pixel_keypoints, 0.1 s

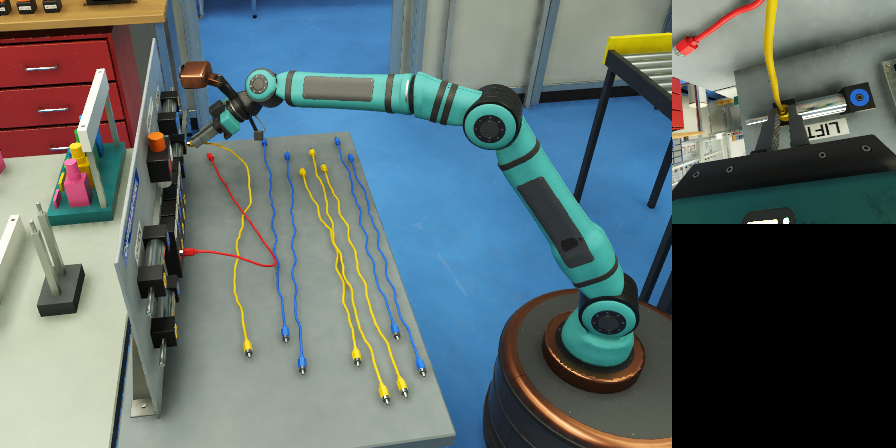R -352 -213 1642, -81 54 24, 16 60 -79, 14. Camera 1803, 0 -79 -61

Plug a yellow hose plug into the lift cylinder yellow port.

R393335500357372496357378503
